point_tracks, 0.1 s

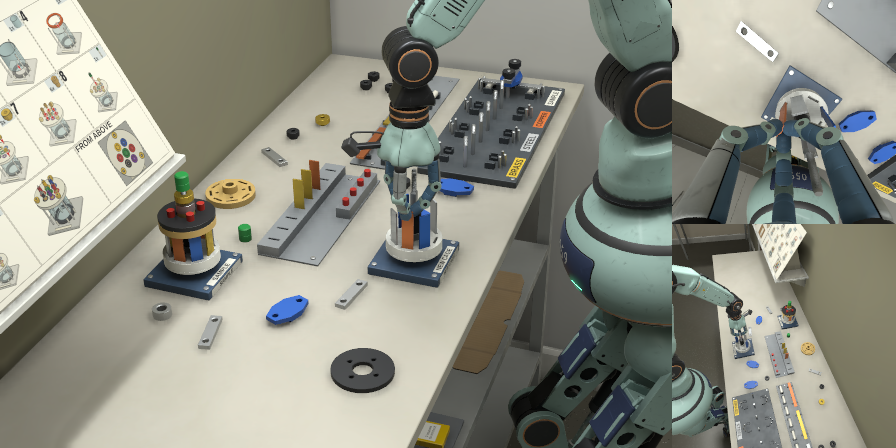R 113 -24 1662, 2 87 49, 38 -46 80, 0, tips 0 -10 146, 6 3 145, -7 4 145. Base. Camera 977, -4 -85 -52
0: (407.9, 138.2, 1.603)
1: (405.1, 210.8, 1.654)
2: (409.3, 204.9, 1.670)
3: (0.000, -0.010, 0.146)
4: (0.006, 0.003, 0.145)
5: (-0.007, 0.004, 0.145)
base: (0.000, 0.000, 0.000)

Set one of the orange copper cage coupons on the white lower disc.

0: (407.9, 141.1, 1.606)
1: (405.1, 213.5, 1.657)
2: (409.2, 207.7, 1.673)
3: (0.000, 0.005, 0.137)
4: (0.000, -0.009, 0.138)
5: (-0.002, -0.006, 0.140)
